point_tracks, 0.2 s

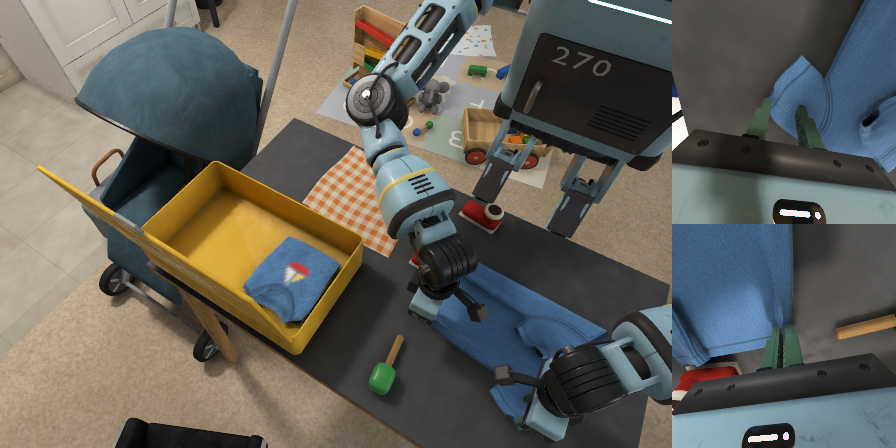R 177 175 841, 0 57 82, -52 70 -49, 5. L 334 327 730, 0 57 82, 53 -70 49, 34. Base. Camera 806, 0 -57 -82
0: (435.3, 283.3, 0.742)
1: (426.0, 305.3, 0.847)
2: (420.8, 315.3, 0.835)
10: (556.9, 394.6, 0.632)
11: (531.2, 396.9, 0.744)
12: (521.8, 425.3, 0.717)
base: (0.000, 0.000, 0.000)

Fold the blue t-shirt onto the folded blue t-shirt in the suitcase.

0: (434.7, 283.5, 0.744)
1: (425.5, 305.0, 0.849)
2: (420.0, 315.5, 0.837)
10: (555.5, 394.9, 0.637)
11: (530.4, 397.1, 0.749)
12: (521.0, 425.3, 0.723)
